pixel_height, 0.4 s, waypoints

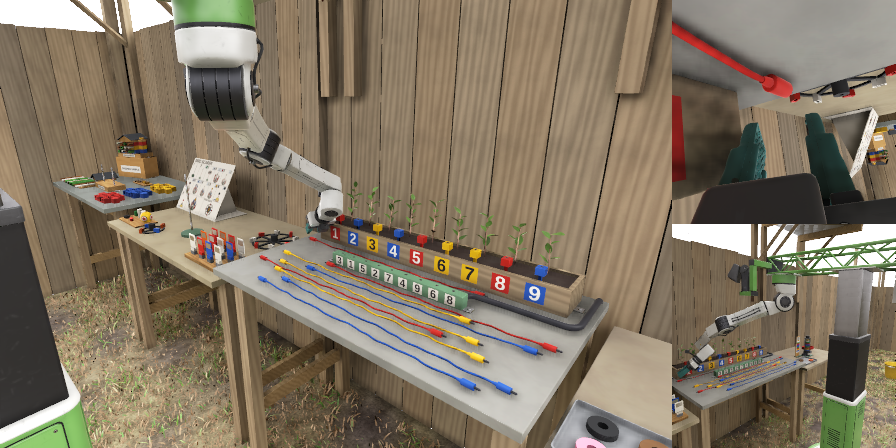R -93 487 1466, -33 62 72, -91 -1 -41, 34. Base. Camera 538, 0 30 95, 100 2 0

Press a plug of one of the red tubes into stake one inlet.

R313235020500500500495 B500500500
